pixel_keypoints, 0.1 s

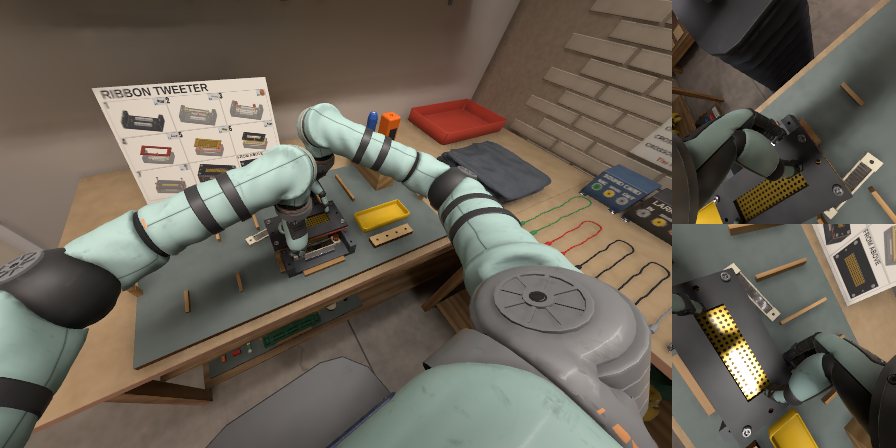R -37 -39 570, 33 88 35, -56 -12 82, 26, tips 12 20 104, 17 58 105, 3 58 106. L -110 35 502, -39 13 91, -41 -91 -5, 26, tips 12 -20 105, 17 -59 106, 4 -58 105. Base. Camera 516, 7 -64 -77

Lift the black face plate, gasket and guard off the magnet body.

R453397535474464540468463527t500502500i500497500m500501500 L446495549434497538440515537t500497500i500505499m499501499 B500500500
